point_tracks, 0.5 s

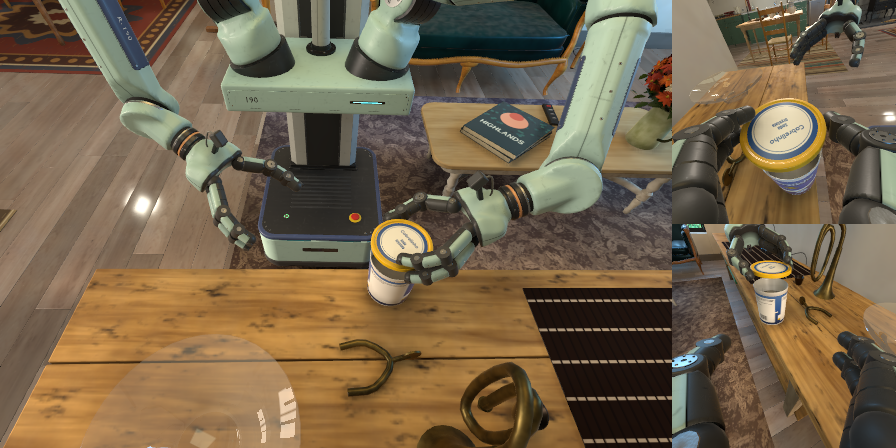R -129 -29 646, 76 63 13, -48 69 -55, 140, tips 0 -82 177, 15 81 178, -15 80 178. L 120 30 590, -91 35 20, -13 -71 69, 96, tips 0 62 177, 15 -47 178, -15 -66 178. Camera 653, 2 -62 -79
0: (219.3, 168.2, 0.631)
1: (291.5, 182.9, 0.691)
2: (243.3, 237.4, 0.602)
3: (0.000, -0.082, 0.177)
4: (0.015, 0.081, 0.178)
5: (-0.015, 0.080, 0.178)
10: (469.3, 215.7, 0.567)
11: (394.3, 217.0, 0.630)
12: (411.7, 265.7, 0.551)
13: (0.000, 0.062, 0.177)
14: (0.015, -0.047, 0.178)
15: (-0.015, -0.066, 0.178)

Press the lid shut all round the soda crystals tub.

0: (219.4, 168.4, 0.631)
1: (291.6, 183.0, 0.691)
2: (243.4, 237.5, 0.602)
5: (-0.015, 0.081, 0.178)
10: (463.4, 225.7, 0.591)
11: (392.7, 228.6, 0.650)
12: (406.9, 270.5, 0.580)
13: (0.000, 0.049, 0.177)
15: (-0.015, -0.047, 0.178)
